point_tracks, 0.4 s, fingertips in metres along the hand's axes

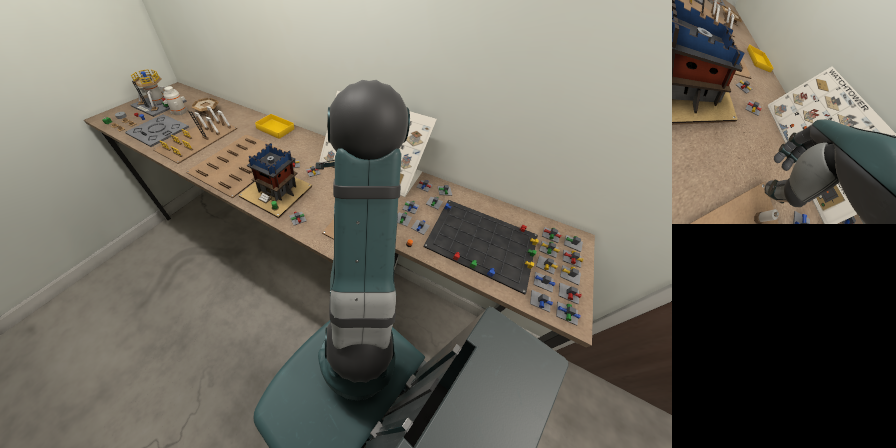R 24 -148 904, 0 64 77, 1 -77 64, 25, tips 15 27 125, 24 67 125, 6 67 125. Base. Head -45 50. Camera 732, 0 -64 -77
0: (342.8, 150.2, 0.812)
1: (342.0, 184.3, 0.890)
2: (341.8, 175.6, 0.919)
3 thumb: (0.015, 0.027, 0.125)
4 index: (0.024, 0.067, 0.125)
5 middle: (0.006, 0.067, 0.125)
base: (0.000, 0.000, 0.000)
head: (-0.785, 0.874)

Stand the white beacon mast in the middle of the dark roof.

0: (363.2, 160.9, 0.825)
1: (360.1, 193.6, 0.903)
2: (360.8, 184.7, 0.932)
